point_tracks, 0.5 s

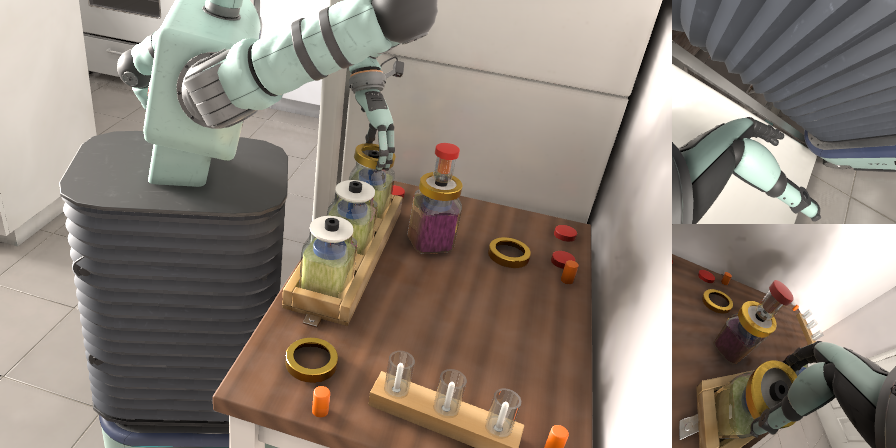R 74 -127 1217, -8 83 55, 29 55 -78, 70, tips 13 -5 105, 18 77 105, 3 78 105. L -284 7 1788, -8 83 55, -68 -44 58, 81, tips 13 10 103, 18 -89 104, 3 -89 105. Base. Camera 1521, 8 -83 -55
0: (383.7, 91.5, 1.151)
1: (367.7, 142.3, 1.252)
2: (384.4, 165.3, 1.182)
3: (0.013, -0.005, 0.105)
4: (0.018, 0.077, 0.105)
5: (0.003, 0.078, 0.105)
10: (228.4, 187.0, 1.722)
11: (218.0, 217.5, 1.817)
12: (240.1, 234.2, 1.759)
13: (0.013, 0.010, 0.103)
14: (0.018, -0.089, 0.104)
15: (0.003, -0.089, 0.105)
base: (0.000, 0.000, 0.000)

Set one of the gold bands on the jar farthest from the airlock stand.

0: (383.1, 93.1, 1.152)
1: (368.6, 145.4, 1.247)
2: (382.5, 164.7, 1.188)
3: (0.013, 0.012, 0.107)
4: (0.017, 0.064, 0.106)
5: (0.003, 0.072, 0.105)
10: (228.4, 187.0, 1.722)
11: (217.9, 217.5, 1.817)
12: (240.1, 234.3, 1.759)
